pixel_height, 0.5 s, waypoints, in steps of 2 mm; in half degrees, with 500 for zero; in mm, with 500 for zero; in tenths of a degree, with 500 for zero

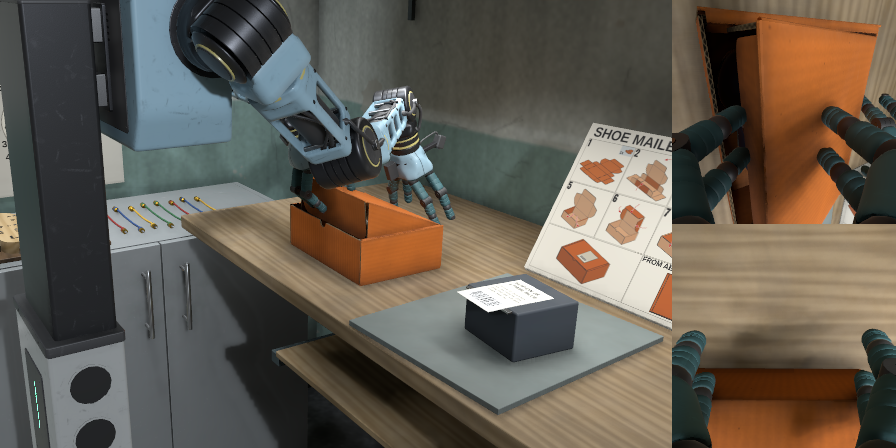R 173 419 1408, 29 94 18, 53 0 -85, 112, tips 18 -66 131, 19 66 131, -19 67 131, -19 -66 131. L -5 382 1383, 39 89 25, 75 -47 47, 54, tips 19 35 131, 19 -35 131, -19 -35 131, -19 35 131. Base. Camera 1376, 0 31 95, 100 -1 0

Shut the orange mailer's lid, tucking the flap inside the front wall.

R425194493500500500478t500515500i500486500m500486500r500515500 L321193497495500507479t500494499i500507499m500508499r500492499 B500500500
